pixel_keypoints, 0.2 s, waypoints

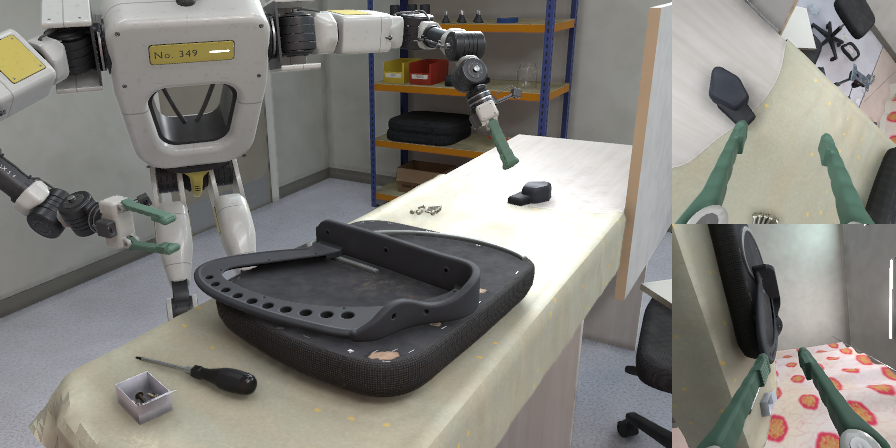R -323 18 1257, 85 16 -50, -4 -93 -37, 45. L 449 -160 1694, 41 91 -5, -20 3 -98, 110. Camera 580, -4 -94 -34

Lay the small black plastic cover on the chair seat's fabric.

R284488500329525500324478500 L662347527683413545681399539
